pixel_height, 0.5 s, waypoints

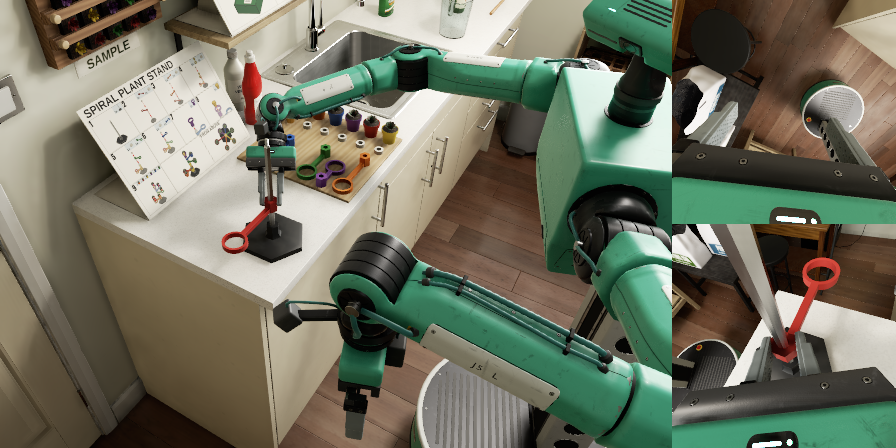R -126 856 979, 1 63 -78, -100 0 -2, 27. L 49 644 384, 0 100 0, 18 0 98, 110. Base. Camera 979, 2 69 73, 100 -3 0

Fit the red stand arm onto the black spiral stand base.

R271215075500500500473 B500500500
